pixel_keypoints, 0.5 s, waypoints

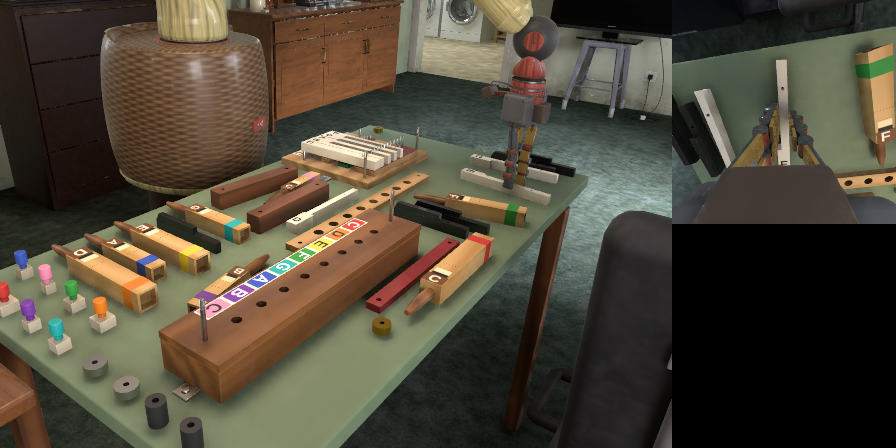R 365 -96 1198, -3 90 43, -67 31 -67, 14. Base. Camera 468, 3 -90 -44

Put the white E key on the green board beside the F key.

R683314486677398485671402489 B500500500
